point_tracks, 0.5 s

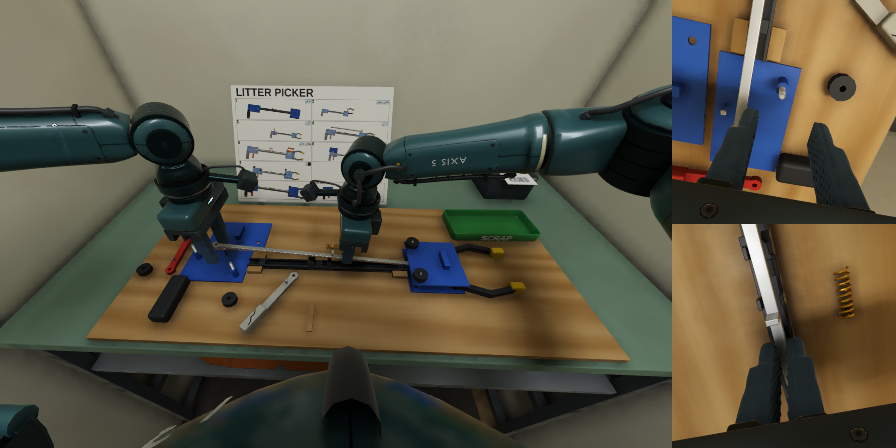R 23 62 503, -10 73 68, 4 -68 73, 7. L -215 42 449, -1 74 68, -5 68 -73, 38. Base. Head 2 43. Camera 442, 0 -73 -68
0: (355.5, 208.1, 0.421)
1: (346.3, 258.9, 0.493)
2: (346.4, 248.7, 0.512)
10: (190.1, 191.6, 0.367)
11: (209.1, 258.7, 0.427)
12: (222.0, 234.8, 0.470)
base: (0.000, 0.000, 0.000)
head: (0.041, 0.751)

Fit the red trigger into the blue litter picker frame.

0: (355.4, 207.8, 0.421)
1: (346.4, 257.5, 0.495)
2: (346.4, 249.8, 0.510)
10: (150.8, 172.5, 0.408)
11: (166.1, 229.0, 0.483)
12: (197.8, 219.8, 0.502)
